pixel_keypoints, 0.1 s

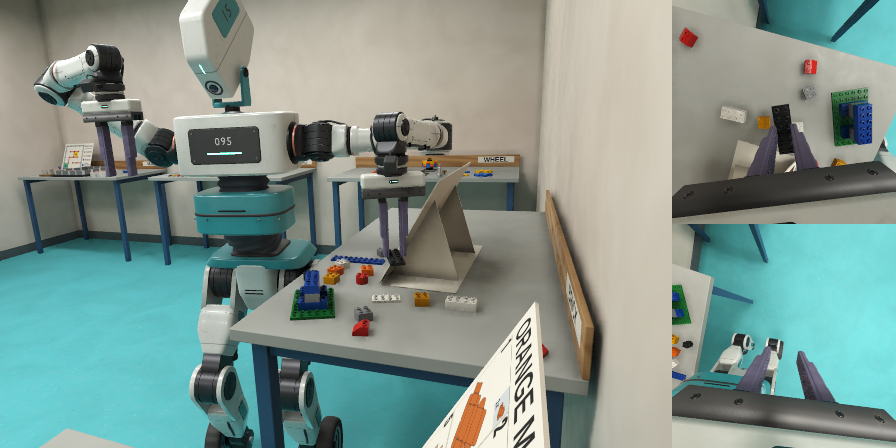R -520 -128 1111, 5 97 22, -98 0 21, 48. L 126 56 987, 6 97 22, -100 6 0, 25. Base. Camera 411, -5 -97 -22

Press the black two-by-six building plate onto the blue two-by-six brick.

R279345500299420500274420500 L527456508525536508533537508 B500500500
